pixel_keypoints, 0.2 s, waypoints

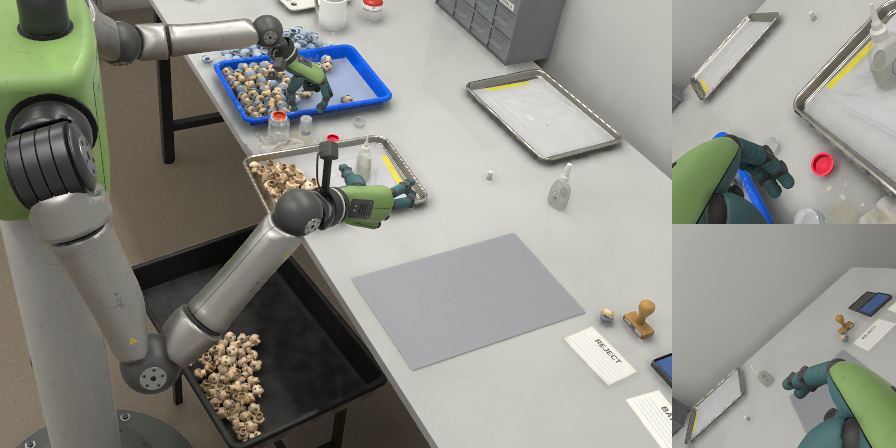R 70 -78 1477, 12 -39 91, 96 28 -1, 96, tips 15 -12 123, 24 105 124, 6 106 125, -10 40 67, -22 39 60. L -69 -285 2082, -9 75 66, -98 3 -18, 46, tips 15 -16 124, 23 -78 126, 6 -78 126, -10 -40 66, -21 -39 60. Camera 1233, 8 -75 -65

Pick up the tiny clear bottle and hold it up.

R534469500t500500500i499500500m500500500r500500500l501500500 L473269505455330506485333503t500500500i500500500m500500500r500500499l500500500
